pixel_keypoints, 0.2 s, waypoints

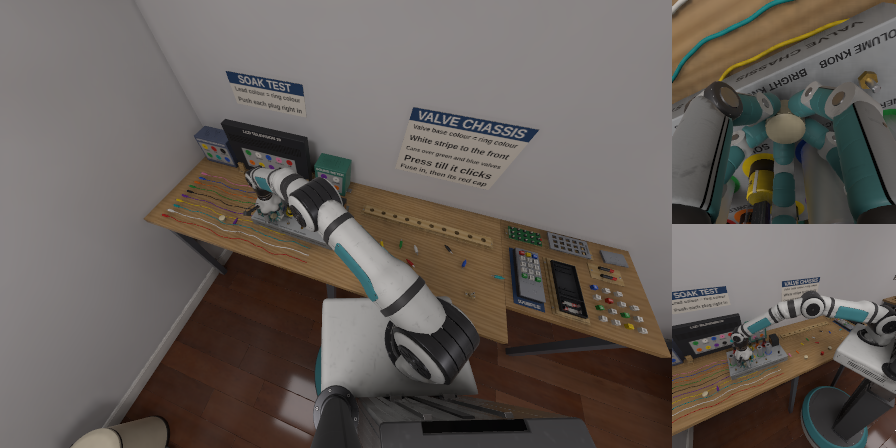R -285 -34 1027, -1 54 84, 17 -83 53, 24, tips 0 -18 146, 18 -6 145, 11 17 146, -12 17 145, -17 -5 146. Base. Camera 913, 0 -55 -84

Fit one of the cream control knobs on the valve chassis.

R432468515438495518440488510t500514492i482506489m489483489r512483489l520506488 B500500500
